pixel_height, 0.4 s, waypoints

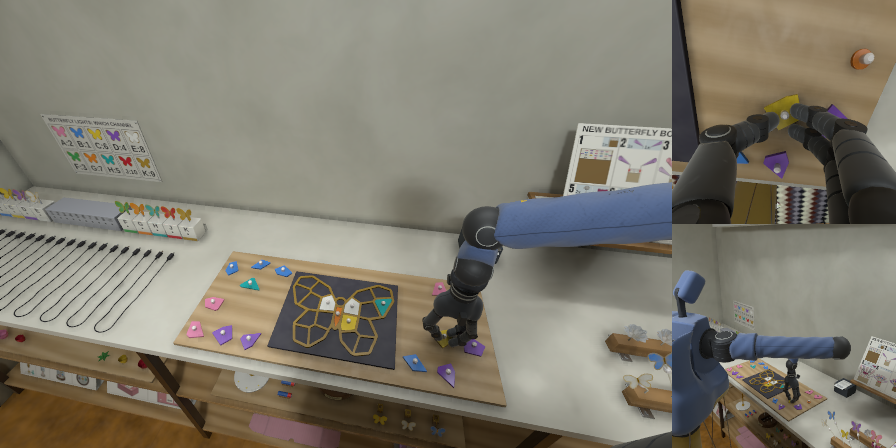R 291 745 454, 0 100 1, 99 0 -11, 12, tips 0 -18 176, 15 17 178, -15 17 178. Head -17 38. Camera 785, 0 62 78, 100 0 0

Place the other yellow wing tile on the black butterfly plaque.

R445334040500500500495t500504500i500495500m500496500 E504500
